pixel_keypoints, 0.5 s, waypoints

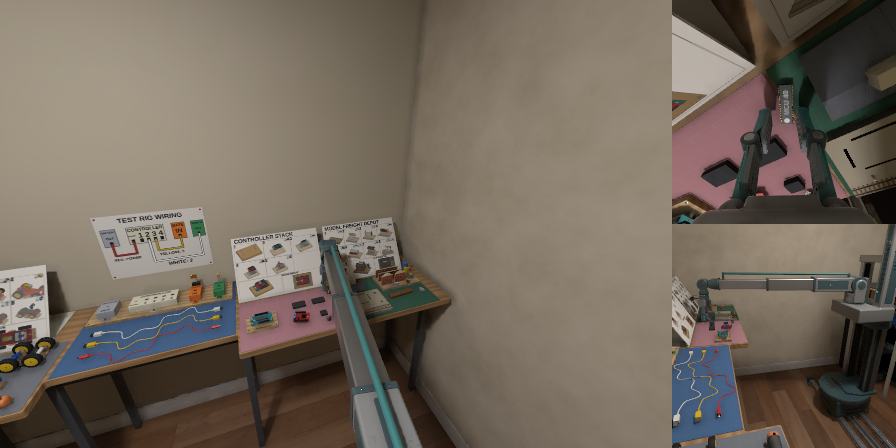R -39 311 1312, -1 90 43, 98 9 -16, 28. Base. Camera 1623, 0 -92 -38

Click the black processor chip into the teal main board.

R492566505487594505497596505 B500500500
